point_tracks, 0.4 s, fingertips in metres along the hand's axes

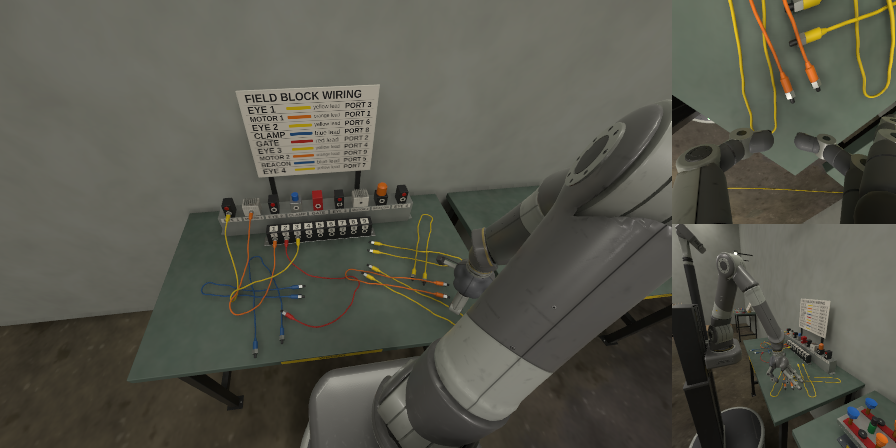R 386 225 800, 12 63 77, 63 -64 43, 24, tips 0 -25 158, 30 123 159, 0 23 160, -30 123 159. Base. Head -8 47. Camera 815, 0 -68 -73
0: (471.3, 277.7, 0.708)
1: (457.2, 301.5, 0.790)
2: (463.3, 290.5, 0.809)
3 thumb: (0.000, -0.025, 0.158)
4 index: (0.030, 0.123, 0.159)
5 middle: (0.000, 0.023, 0.160)
6 ring: (-0.030, 0.123, 0.159)
base: (0.000, 0.000, 0.000)
head: (-0.138, 0.822)

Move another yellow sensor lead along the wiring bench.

0: (467.2, 286.1, 0.733)
1: (454.5, 307.5, 0.817)
2: (459.5, 298.4, 0.833)
3 thumb: (0.000, -0.022, 0.157)
4 index: (0.030, 0.124, 0.157)
5 middle: (0.000, 0.020, 0.159)
6 ring: (-0.030, 0.124, 0.157)
